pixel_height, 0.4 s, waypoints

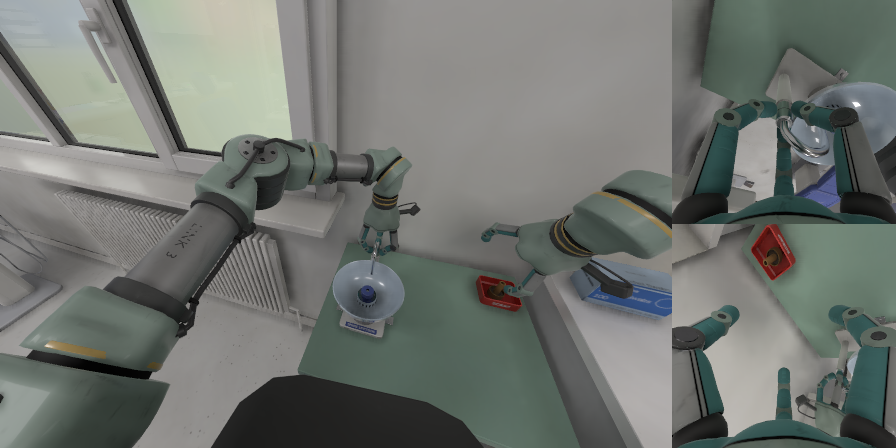R 365 343 315, 18 85 50, -97 23 -5, 109, tips 0 -63 147, 54 31 147, -54 31 147. L 115 447 454, 0 100 0, 68 0 -73, 21, tips 0 18 146, 15 -9 145, -17 -10 146. Base. Camera 607, 0 62 78, 100 0 0

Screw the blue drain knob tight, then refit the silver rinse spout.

R514258264500500500501t500500500i500500500m500500500 L377240186500500500522t500511501i510495501m491495501 B500500500
